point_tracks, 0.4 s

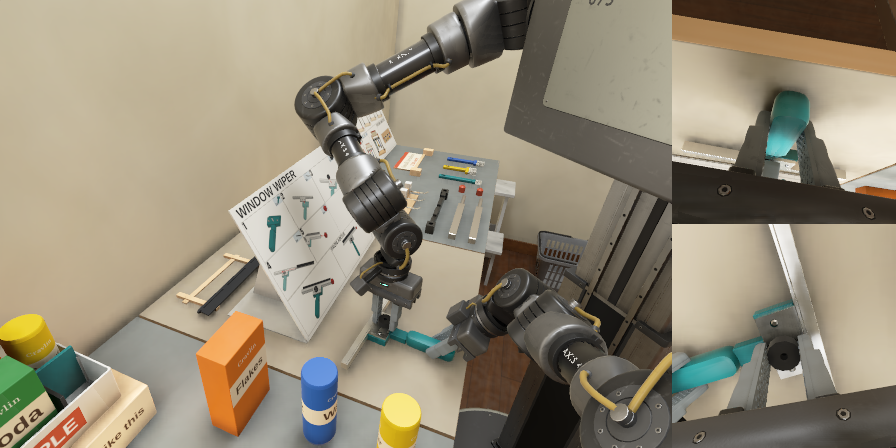R 99 193 780, -3 86 50, -82 -30 48, 27. L 193 234 745, -51 56 65, -48 44 -76, 25. Base. Camera 594, 2 -86 -51
0: (390.1, 271.1, 0.719)
1: (394.7, 323.9, 0.768)
2: (374.1, 314.0, 0.791)
10: (482.8, 319.8, 0.667)
11: (432.0, 353.1, 0.727)
12: (438.6, 337.1, 0.762)
base: (0.000, 0.000, 0.000)

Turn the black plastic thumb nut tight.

0: (389.5, 271.0, 0.720)
1: (385.0, 322.4, 0.771)
2: (383.3, 315.3, 0.789)
10: (483.0, 319.7, 0.667)
11: (433.9, 348.7, 0.737)
12: (437.0, 341.1, 0.753)
